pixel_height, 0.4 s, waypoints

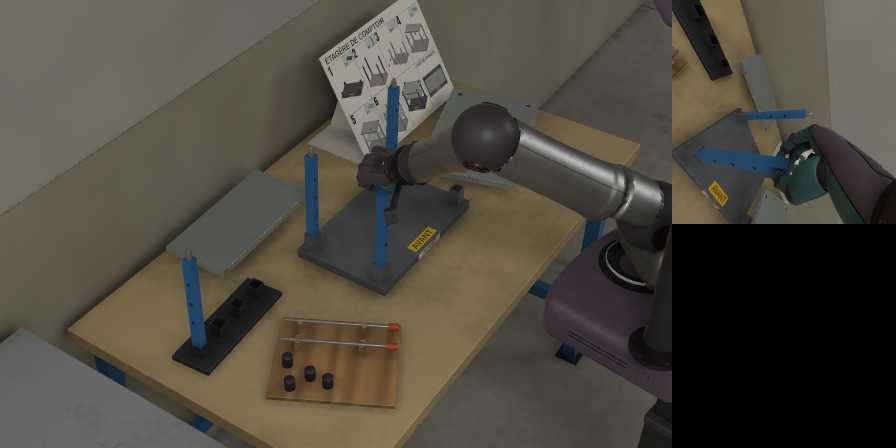R 95 1291 1689, 27 79 55, -89 0 45, 14, tips 18 37 122, 23 67 125, 3 65 123, -9 40 66, -21 39 60. Base. Camera 1564, 0 63 77, 100 0 0

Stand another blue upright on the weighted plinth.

R384189265501500499486t501520491i499489497m501492497r500500500l500500500 B500500500
